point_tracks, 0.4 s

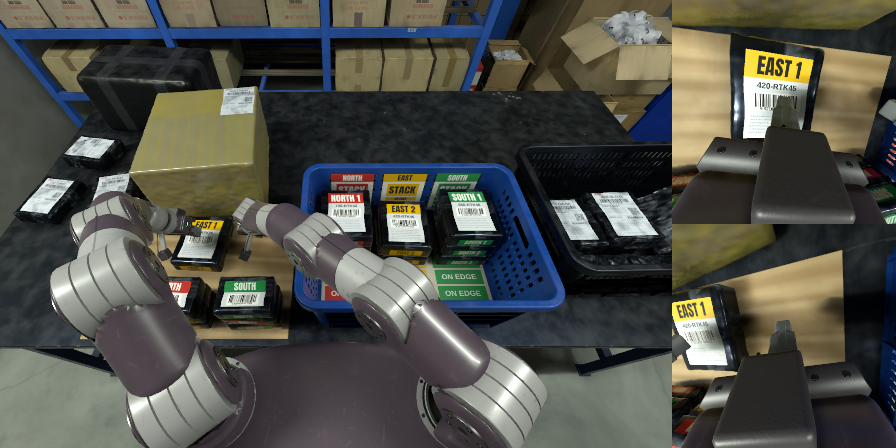R -233 26 945, -14 21 97, 99 7 13, 0. L -425 25 945, 20 22 96, 98 1 -20, 0. Base. Head 0 55. Camera 898, 0 -57 -82
0: (254.3, 223.1, 0.829)
1: (255.2, 231.3, 0.943)
2: (261.9, 231.7, 0.946)
10: (167.2, 222.4, 0.830)
11: (198.2, 231.2, 0.943)
12: (192.4, 231.1, 0.947)
base: (0.000, 0.000, 0.000)
head: (0.002, 0.963)

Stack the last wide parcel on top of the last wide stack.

0: (251.6, 223.4, 0.831)
1: (253.1, 231.6, 0.945)
2: (259.8, 232.0, 0.948)
10: (165.1, 223.3, 0.833)
11: (196.4, 231.9, 0.946)
12: (190.6, 231.8, 0.950)
base: (0.001, 0.070, 0.000)
